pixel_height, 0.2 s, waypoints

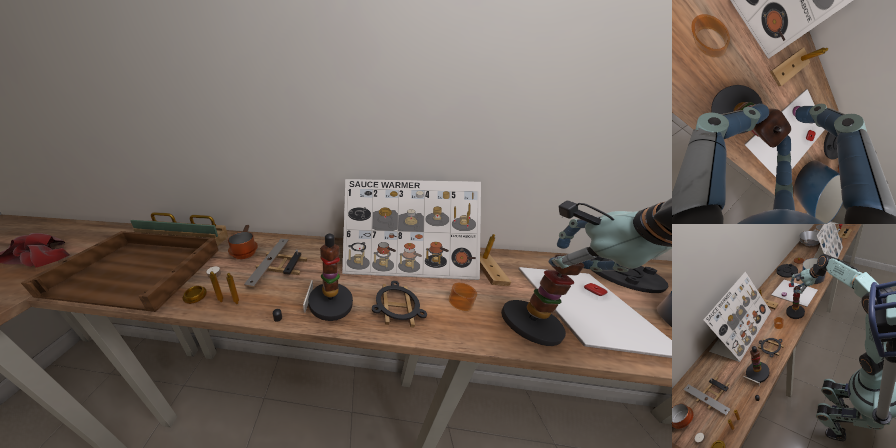R 481 276 378, 9 78 62, 91 -32 28, 36, tips 0 -28 147, 20 12 145, -24 14 146. Base. Camera 478, 0 47 88, 100 0 0

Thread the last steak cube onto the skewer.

R564259190500500500485t500503499i500500500m503497499 B500500500
